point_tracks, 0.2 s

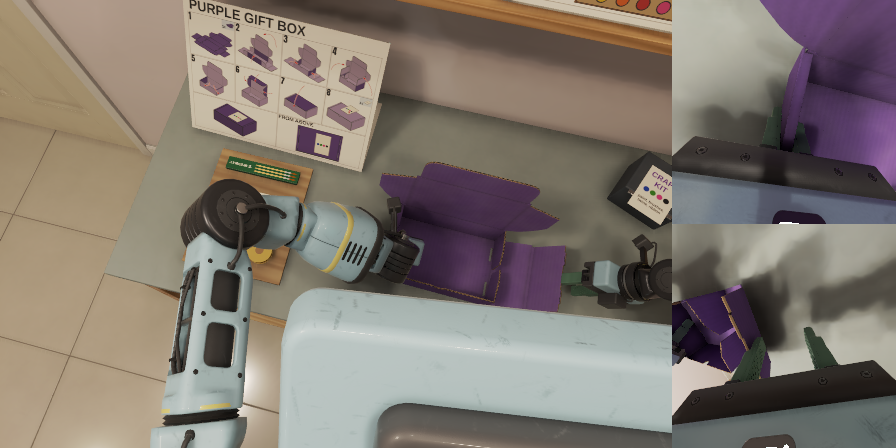R 469 125 932, -46 17 87, 85 38 38, 55. L 123 29 999, 11 -14 98, 97 24 -8, 9. Base. Camera 977, 0 -32 -95
0: (626.1, 281.3, 0.827)
1: (553.8, 278.5, 0.918)
2: (578.1, 290.4, 0.946)
10: (392.3, 246.9, 0.881)
11: (398.4, 238.1, 0.998)
12: (385.1, 234.8, 1.000)
base: (0.000, 0.000, 0.000)

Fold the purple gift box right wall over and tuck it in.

0: (619.4, 277.2, 0.821)
1: (544.2, 272.4, 0.904)
2: (569.6, 286.5, 0.941)
10: (392.3, 248.1, 0.888)
11: (397.6, 238.5, 1.004)
12: (385.7, 235.7, 1.006)
